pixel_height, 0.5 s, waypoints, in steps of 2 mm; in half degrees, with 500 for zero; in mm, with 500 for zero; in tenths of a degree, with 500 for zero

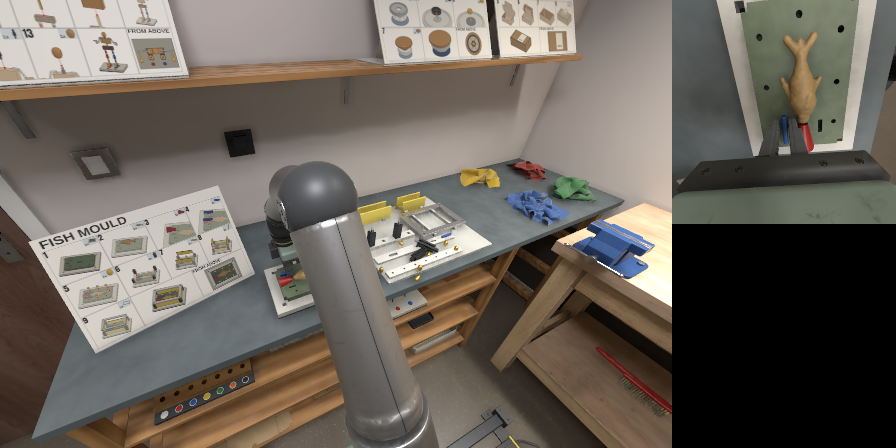R -143 597 560, 0 100 0, 41 0 -91, 13. Base. Camera 1511, 0 60 80, 100 0 0

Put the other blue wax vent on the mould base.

R285246504
